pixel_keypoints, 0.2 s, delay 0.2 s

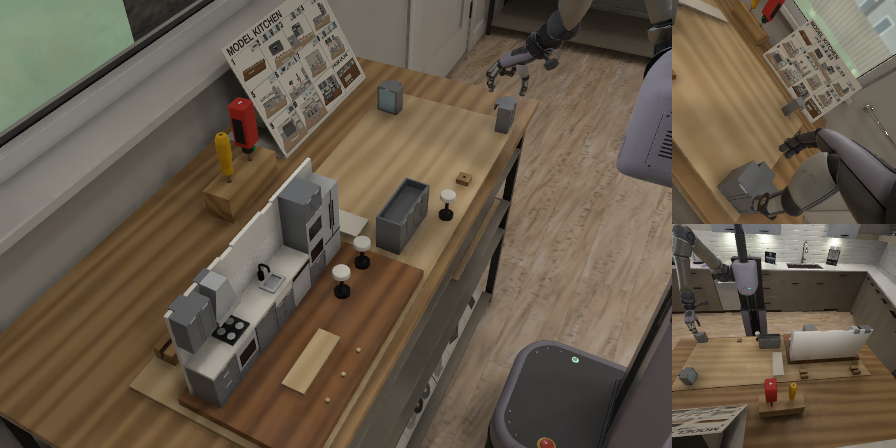R 415 -326 1570, 4 72 69, -92 -25 31, 59, tips 13 4 105, 20 76 105, 6 76 105, -8 34 55. Base. Camera 993, -4 -72 -69

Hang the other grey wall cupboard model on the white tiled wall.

R676230499683302500654294499t500500500i500500500m500500500r500500500 B500487500
